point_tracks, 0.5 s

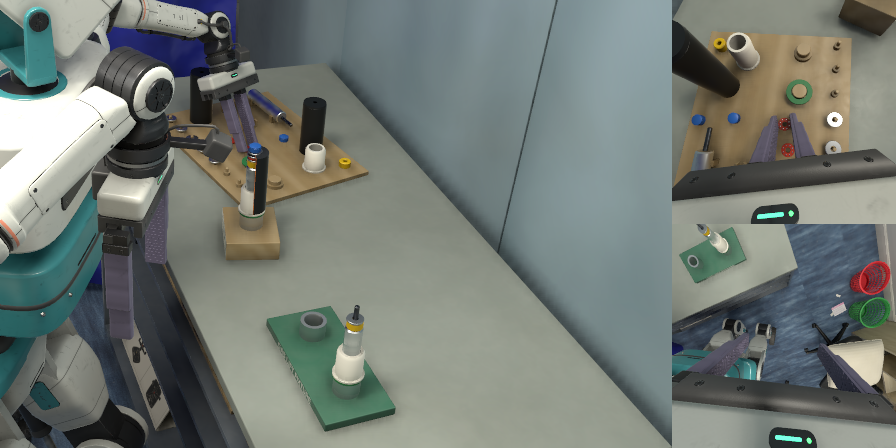R -223 73 1121, -10 82 56, -12 55 -82, 128. L -193 -173 2134, 26 93 28, -64 38 -66, 22. Base. Camera 1864, 10 -82 -56
0: (137.0, 199.3, 1.053)
1: (156.1, 249.8, 1.182)
2: (119.7, 329.0, 1.060)
10: (230.2, 89.7, 2.101)
11: (239.1, 146.2, 2.120)
12: (252.9, 139.8, 2.148)
base: (0.000, 0.000, 0.000)

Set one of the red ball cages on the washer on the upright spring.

0: (137.1, 199.3, 1.053)
1: (156.3, 249.7, 1.182)
2: (119.8, 329.0, 1.060)
10: (231.6, 71.5, 2.062)
11: (243.0, 128.4, 2.085)
12: (253.9, 123.1, 2.109)
